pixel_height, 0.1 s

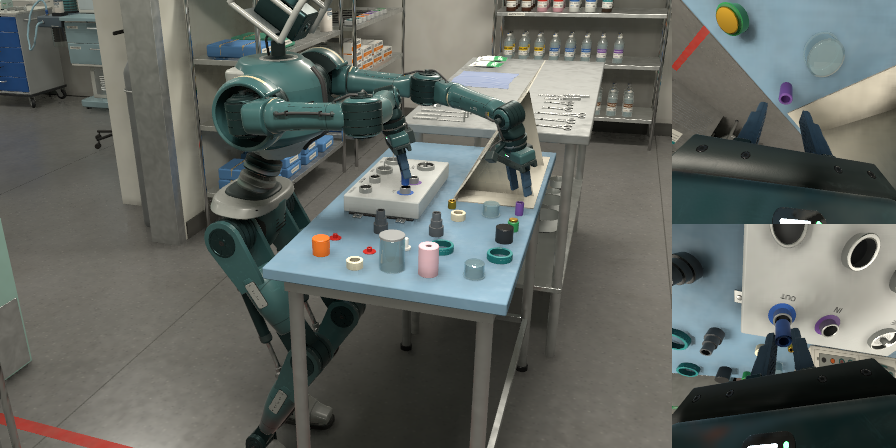R 169 615 1823, 25 97 4, -14 0 99, 21. L 468 652 1777, 23 97 10, -39 0 92, 46. Base. Camera 728, -1 38 92, 100 3 0

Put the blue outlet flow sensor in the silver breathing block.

R404171113500500500495 L520189072500500499500 B500500500
